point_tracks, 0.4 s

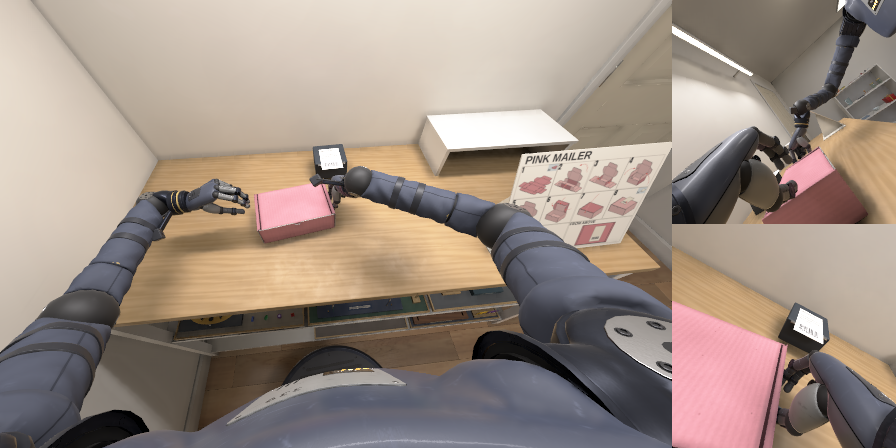R -9 -74 749, -21 58 79, -9 -81 58, 25, tips 15 27 124, 24 68 125, 6 67 125, -10 41 66, -21 39 60. L -267 -49 641, 77 24 59, -60 55 57, 22, tips 15 -28 124, 23 -65 125, 6 -65 125, -10 -41 66, -21 -39 59. Base. Head -10 55. Camera 1412, 0 -58 -81
0: (340.6, 173.8, 0.655)
1: (333.0, 206.1, 0.736)
2: (331.8, 195.8, 0.762)
3: (0.015, 0.027, 0.124)
4: (0.024, 0.068, 0.125)
5: (0.006, 0.067, 0.125)
6: (-0.010, 0.041, 0.066)
7: (-0.021, 0.039, 0.060)
10: (193.7, 192.8, 0.571)
11: (239.0, 210.3, 0.653)
12: (244.4, 201.6, 0.629)
13: (0.015, -0.028, 0.124)
14: (0.023, -0.065, 0.125)
15: (0.006, -0.065, 0.125)
16: (-0.010, -0.041, 0.066)
17: (-0.021, -0.039, 0.059)
base: (0.000, 0.000, 0.000)
head: (-0.176, 0.951)

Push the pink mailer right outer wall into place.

0: (337.9, 174.4, 0.654)
1: (330.6, 206.7, 0.735)
2: (329.5, 196.2, 0.761)
3: (0.015, 0.027, 0.125)
4: (0.024, 0.067, 0.126)
5: (0.006, 0.067, 0.126)
17: (-0.021, -0.039, 0.060)
